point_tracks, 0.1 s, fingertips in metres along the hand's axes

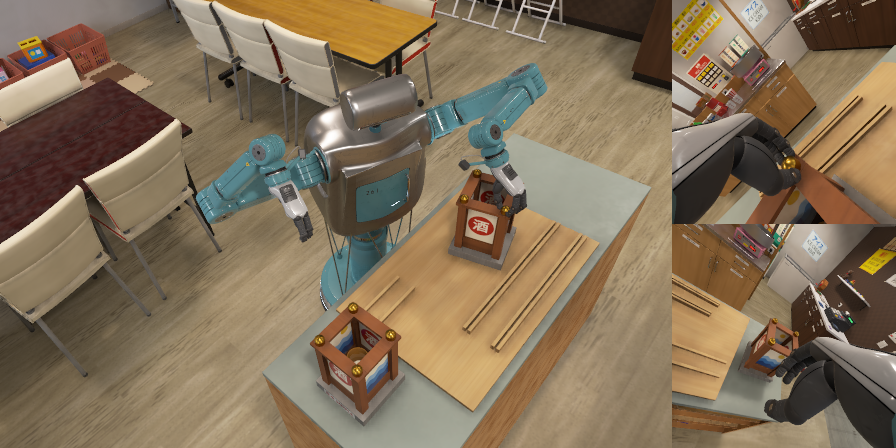R -89 13 1304, 10 68 72, 42 63 -65, 35, tips 15 22 124, 24 72 125, 7 71 125. L 475 -44 1422, 10 68 72, -68 -48 55, 16, tips 17 -31 124, 24 -61 125, 5 -62 125. Base. Camera 2101, -10 -68 -73
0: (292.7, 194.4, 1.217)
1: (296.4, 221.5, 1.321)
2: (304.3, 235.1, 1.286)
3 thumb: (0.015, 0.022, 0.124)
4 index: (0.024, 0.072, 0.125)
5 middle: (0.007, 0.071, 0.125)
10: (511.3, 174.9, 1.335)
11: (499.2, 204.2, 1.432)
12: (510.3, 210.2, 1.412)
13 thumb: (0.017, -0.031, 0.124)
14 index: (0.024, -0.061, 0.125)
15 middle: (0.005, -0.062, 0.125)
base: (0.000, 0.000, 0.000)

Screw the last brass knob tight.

0: (292.6, 194.3, 1.217)
1: (296.2, 221.4, 1.322)
2: (304.2, 235.0, 1.286)
4 index: (0.023, 0.072, 0.125)
10: (511.4, 174.8, 1.336)
11: (501.6, 205.3, 1.428)
12: (508.0, 208.8, 1.417)
13 thumb: (0.016, -0.058, 0.113)
14 index: (0.022, -0.048, 0.121)
15 middle: (0.005, -0.048, 0.118)
